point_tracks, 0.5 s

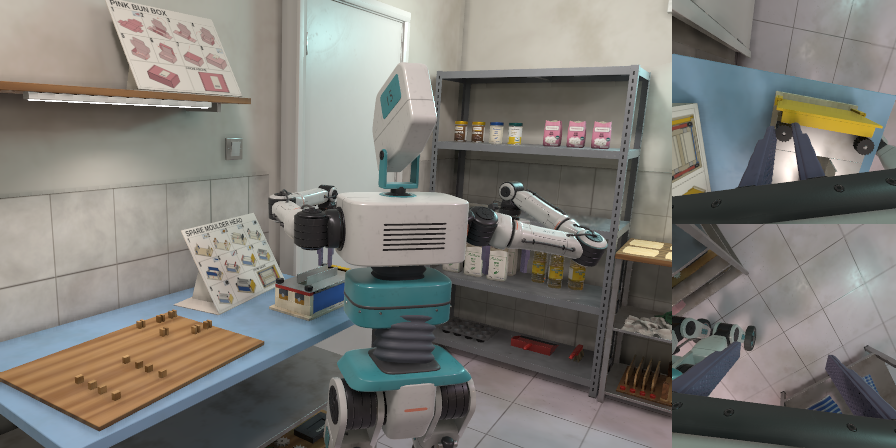R 551 149 1768, -3 98 19, 97 -2 23, 128. L -40 143 2007, -3 98 19, 95 8 -29, 24. Base. Camera 635, 3 -98 -19
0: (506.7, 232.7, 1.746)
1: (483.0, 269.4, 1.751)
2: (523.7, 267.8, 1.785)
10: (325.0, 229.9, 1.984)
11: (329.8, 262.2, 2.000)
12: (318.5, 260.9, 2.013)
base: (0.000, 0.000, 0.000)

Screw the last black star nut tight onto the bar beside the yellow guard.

0: (506.8, 232.7, 1.746)
1: (483.1, 269.4, 1.750)
2: (523.7, 267.8, 1.785)
10: (325.1, 229.6, 1.984)
11: (332.0, 261.9, 2.001)
12: (316.5, 260.7, 2.012)
